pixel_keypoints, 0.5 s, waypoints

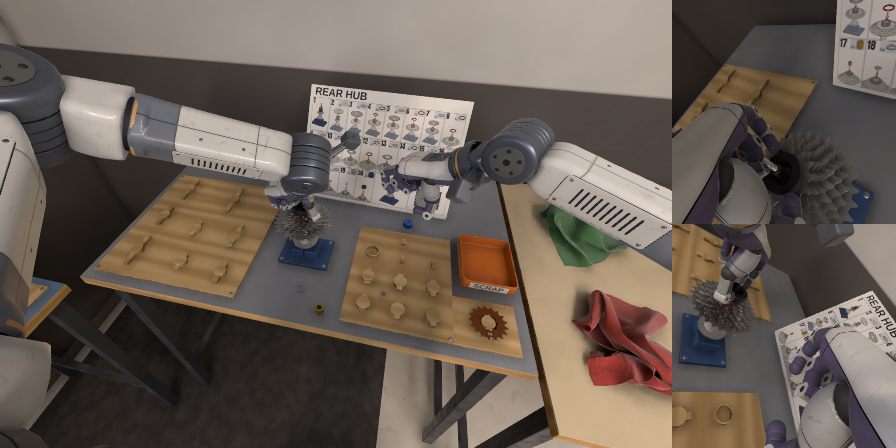R 127 -39 593, -15 59 80, -72 -62 32, 30, tips 16 16 107, 16 79 108, 6 44 75, -10 40 66, -21 39 60. L -71 -33 664, 14 61 78, 64 54 -54, 27, tips 16 -18 107, 16 -76 108, 6 -44 74, -10 -40 66, -21 -39 59. Base. Head 13 45. Camera 591, 0 -70 -71

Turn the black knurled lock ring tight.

R588398498576482497554456500t500500500i500500500m500500500r500500500l500500500 L453413499475484500458468500t500500500i500499500m500500500r500500500l500500500 B500500500
